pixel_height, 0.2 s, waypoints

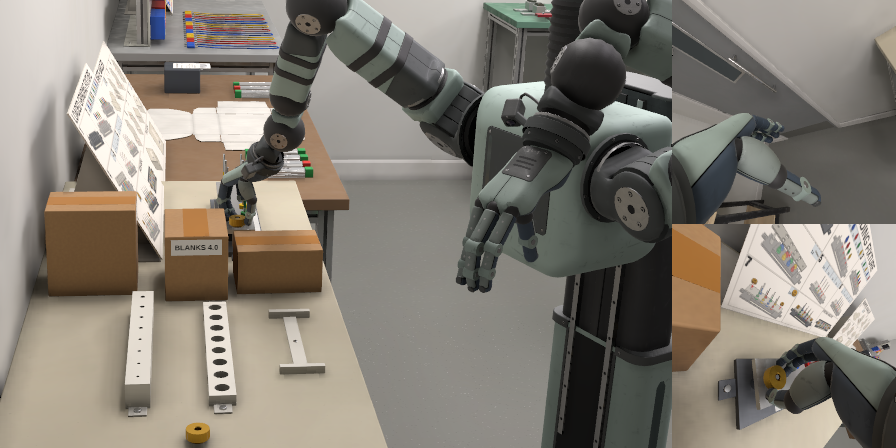R -150 654 1888, 1 100 1, -77 0 64, 27, tips 9 20 103, 18 63 106, 4 56 104, -8 35 48. L 173 387 1009, 0 100 0, 72 0 70, 81, tips 13 10 103, 18 -89 104, 3 -89 105, -11 -90 102. Base. Camera 718, 1 33 94, 100 -4 0

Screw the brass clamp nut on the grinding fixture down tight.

R236217064500499500522t505489501i501507500m502516500r500499505 L498265329 B500500500
